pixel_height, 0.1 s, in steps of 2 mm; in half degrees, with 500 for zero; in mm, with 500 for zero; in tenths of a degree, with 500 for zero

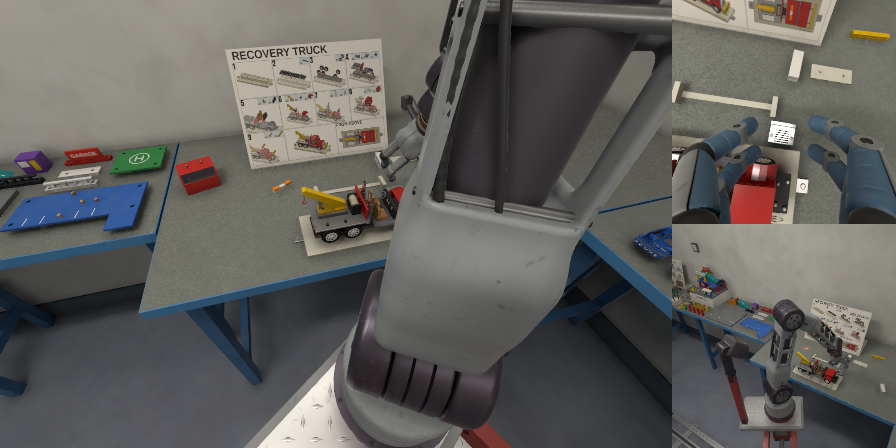R 157 378 539, -11 89 43, 91 -9 40, 55, tips 18 -36 147, 18 35 147, -18 36 146, -18 -35 146. Base. Camera 1271, 0 73 68, 100 0 0

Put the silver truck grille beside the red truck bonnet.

R400171437503516509501t500500500i500500500m500500500r500500500 B500500500
